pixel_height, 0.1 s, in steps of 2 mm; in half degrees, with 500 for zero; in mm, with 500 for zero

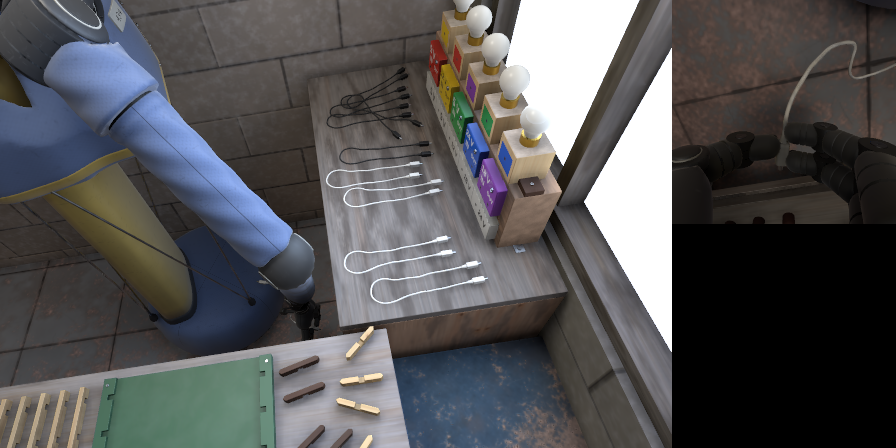R -241 1534 639, 6 100 -2, 15 1 99, 4, tips 0 -15 159, 15 9 159, -15 13 160. Camera 1683, -8 81 58, 100 10 0

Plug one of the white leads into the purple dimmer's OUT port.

R310325084500500500496t500517488i500486492m500485491
